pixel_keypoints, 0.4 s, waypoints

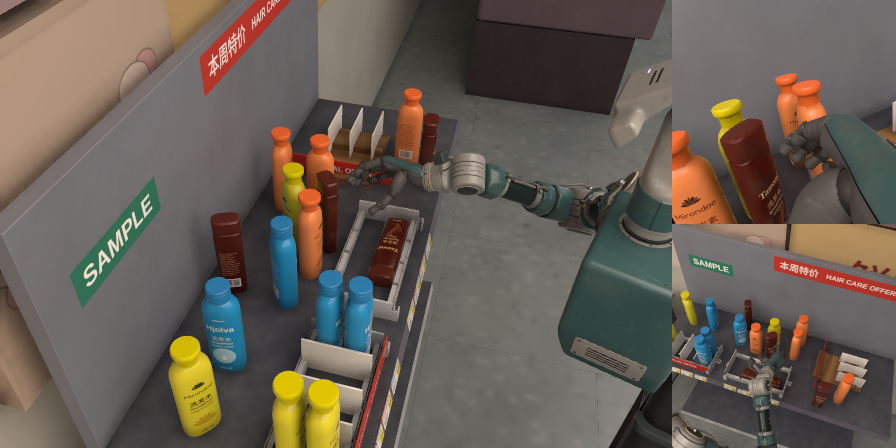R 58 -64 1320, -78 61 15, -50 -75 45, 72, tips 15 3 125, 21 90 126, 4 91 126, -12 91 121, -27 91 109. Base. Camera 975, 1 -76 -65

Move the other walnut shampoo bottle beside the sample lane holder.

R564409470550493511521456496t500500500i500499500m500500500r500500500l500501500 B500500500
